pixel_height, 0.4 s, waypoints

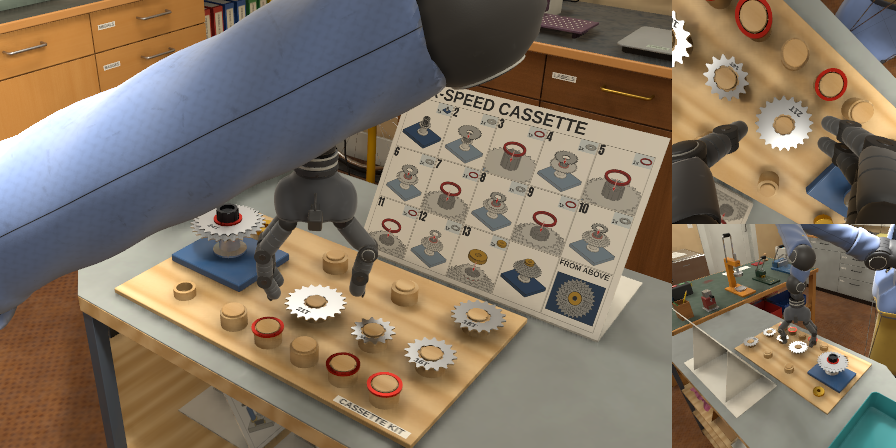R -24 622 938, 0 100 -1, -100 0 5, 96, tips 0 -60 176, 15 59 178, -15 58 178. Base. Camera 691, 0 49 87, 100 -1 0

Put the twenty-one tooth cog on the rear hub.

R315296044500500500500t500500500i500500499m500500500
